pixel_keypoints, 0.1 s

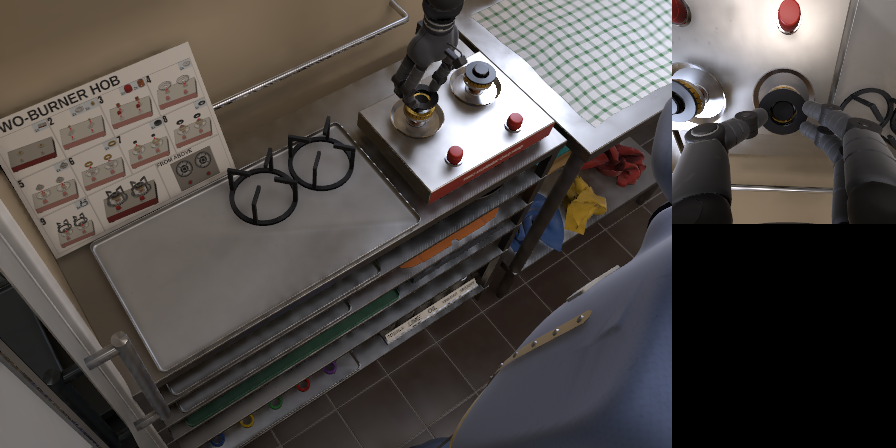R 187 -288 1443, -5 53 85, -82 46 -33, 44, tips 0 -33 177, 15 34 178, -15 34 178. Base. Camera 1229, 4 -53 -85

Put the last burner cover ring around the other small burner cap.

R594243506593297504576311507t500526491i500478494m500478494 B500500500
